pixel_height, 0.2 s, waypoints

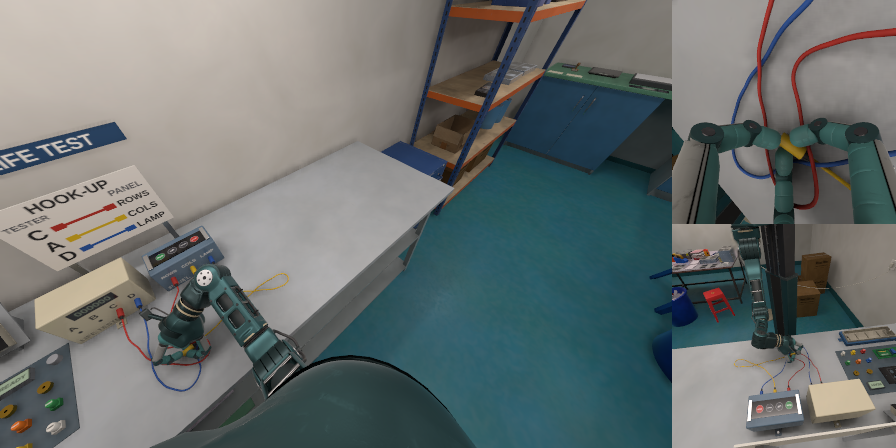R -402 676 150, -26 91 -33, 57 42 71, 12, tips 0 -13 134, 14 8 136, -13 7 136. Base. Camera 682, 0 74 68, 100 0 0

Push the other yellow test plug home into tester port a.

R183353010500500500488t500503499i494496496m507497495 B500500500
